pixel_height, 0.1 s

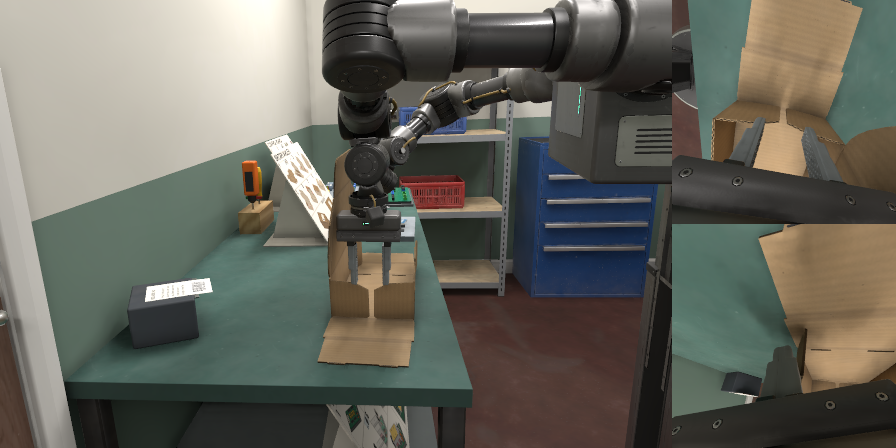R 26 352 1135, -38 75 -54, 92 28 -25, 0. L 50 310 825, 0 100 0, -99 0 17, 46. Base. Camera 396, -1 24 97, 100 4 0

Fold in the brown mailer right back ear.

R361249043506501499501 L368281075500500499503 B500500500
